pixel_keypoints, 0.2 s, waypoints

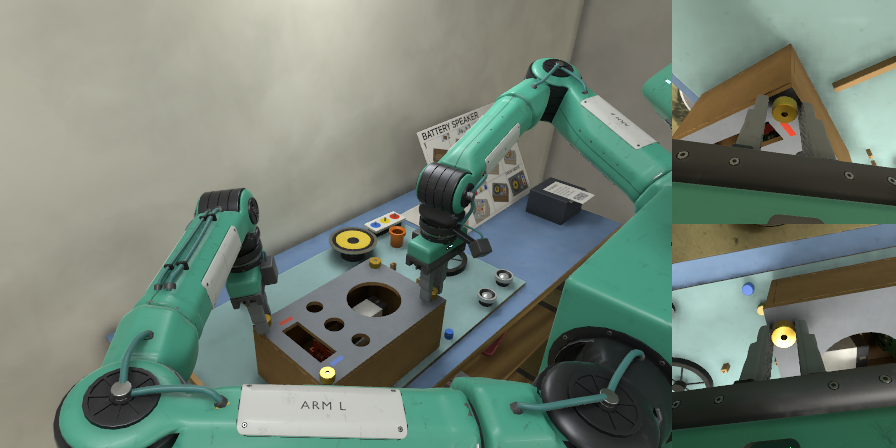R 174 121 909, -1 86 51, -73 35 -59, 23. L -123 160 842, 17 84 51, -6 -51 86, 31. Base. Camera 716, 0 -86 -51

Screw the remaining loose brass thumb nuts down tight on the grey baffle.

R601514500597594493590601508 L420552502427624502426655502 B500500500
